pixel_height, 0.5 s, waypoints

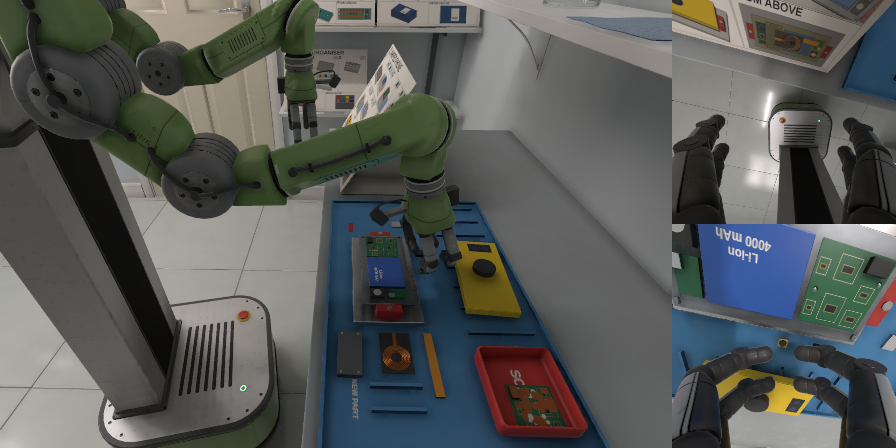R 168 426 478, 21 98 5, -23 0 97, 20, tips 18 -18 131, 18 18 131, -18 17 130, -18 -18 131. L -78 340 814, 0 100 0, 20 0 -98, 126, tips 18 74 147, 18 -74 147, -18 -74 147, -18 74 147. Base. Camera 465, 0 59 80, 100 0 0

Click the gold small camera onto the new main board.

R434262027500529500501t500500500i500500500m500500500r500500500 L302135125 B500500500
